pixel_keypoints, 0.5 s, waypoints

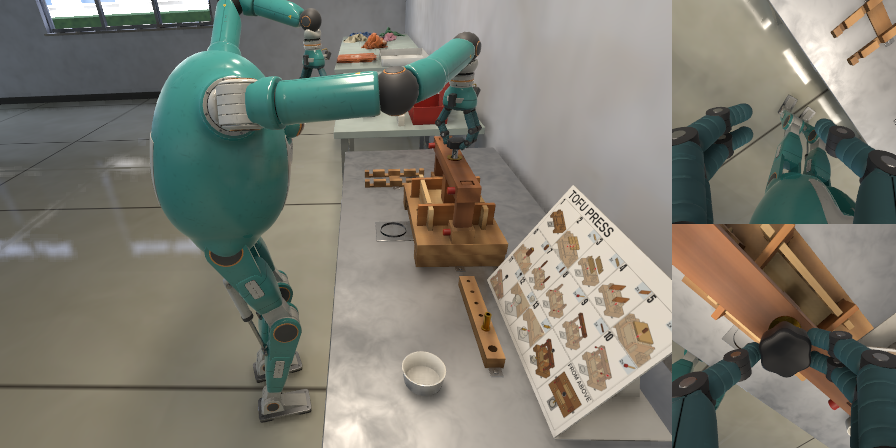R 324 -225 1127, 5 86 51, 71 33 -63, 38, tips 0 -27 145, 12 28 147, -12 27 146. L -71 -468 1488, 5 86 51, 71 33 -62, 56, tips 0 37 146, 12 -36 147, -12 -36 146. Base. Camera 1418, -5 -86 -51

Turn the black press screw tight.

R622309501618372501618380501t500524491i500479493m500480494 L477251500488306498471302502t500501500i500500500m500500500 B500500500
